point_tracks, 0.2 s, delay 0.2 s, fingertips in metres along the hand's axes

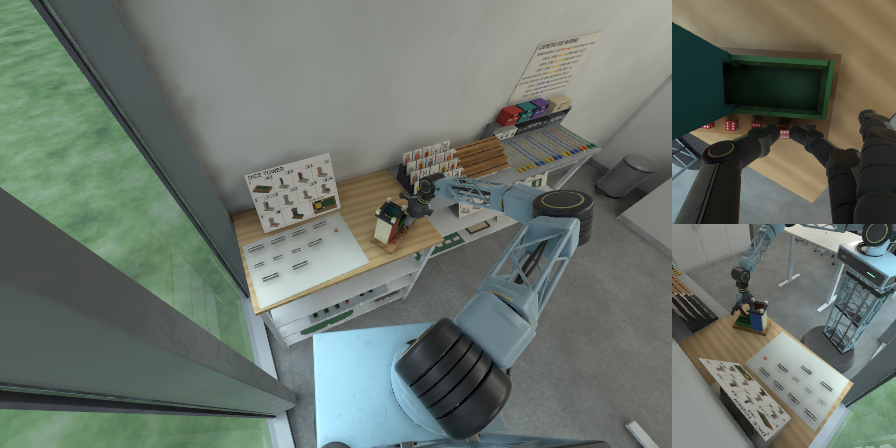R 355 -4 1278, -14 57 81, 60 -60 52, 12, tips 0 -18 176, 30 104 172, 0 17 178, -30 100 174. Camera 1078, 0 -60 -80
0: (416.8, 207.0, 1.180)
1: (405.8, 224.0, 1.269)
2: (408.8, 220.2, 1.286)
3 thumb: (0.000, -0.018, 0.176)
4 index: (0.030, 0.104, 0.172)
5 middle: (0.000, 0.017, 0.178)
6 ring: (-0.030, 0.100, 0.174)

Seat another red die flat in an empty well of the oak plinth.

0: (416.7, 207.5, 1.183)
1: (406.2, 223.8, 1.276)
2: (408.1, 221.3, 1.286)
3 thumb: (0.000, -0.012, 0.174)
5 middle: (0.000, 0.010, 0.176)
